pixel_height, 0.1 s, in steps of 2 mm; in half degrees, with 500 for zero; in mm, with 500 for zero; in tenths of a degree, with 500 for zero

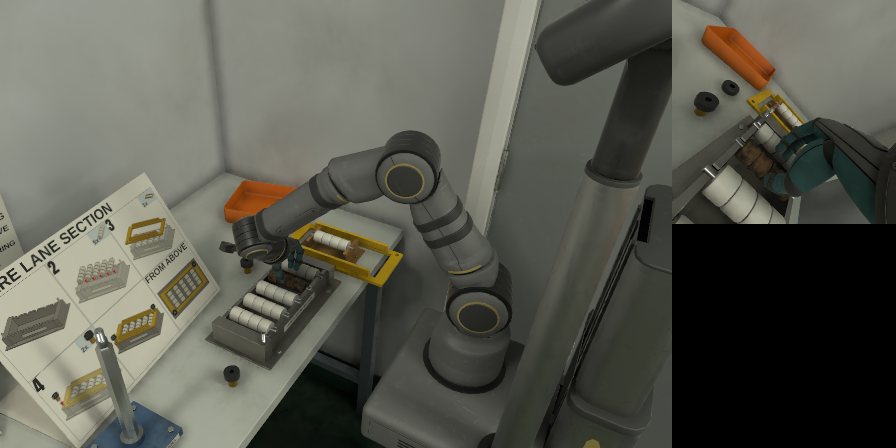R -81 748 875, 6 99 9, 47 -10 88, 30, tips 12 18 104, 20 61 105, 5 61 105. Base. Camera 1582, 2 58 82, 100 -3 0

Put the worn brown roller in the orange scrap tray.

R287277408500500500500t500500500i500500500m500500500
